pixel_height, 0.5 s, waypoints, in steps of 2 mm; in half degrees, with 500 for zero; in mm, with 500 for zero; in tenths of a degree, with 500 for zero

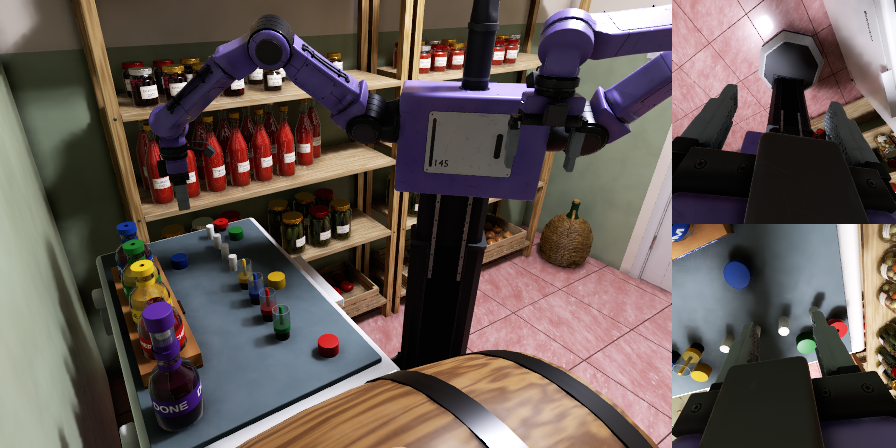R -411 501 1078, 0 100 0, -38 0 93, 58. L 374 283 777, 0 100 0, -98 0 18, 94. Base. Camera 1522, 0 47 88, 100 0 0

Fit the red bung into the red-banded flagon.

R219214458500513500500 L538161619500500500500 B500500500
